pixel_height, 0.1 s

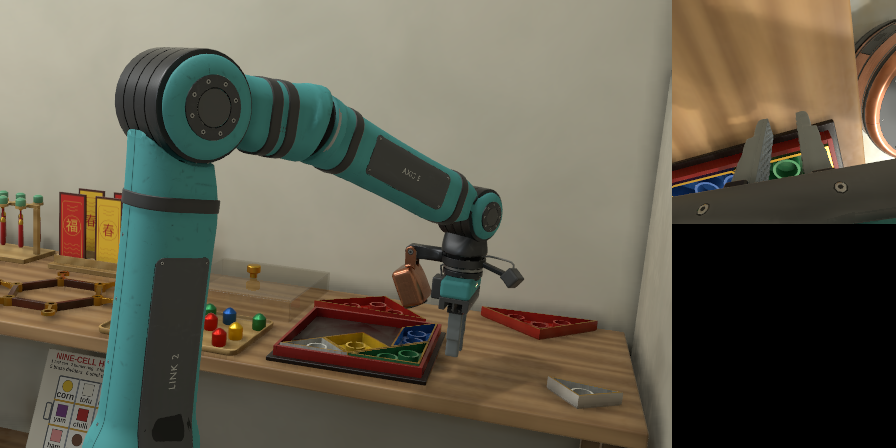R 222 411 1223, -1 100 1, -33 0 -94, 24. Camera 468, 1 18 98, 100 -7 0

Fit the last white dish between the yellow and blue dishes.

R496355052500538499500
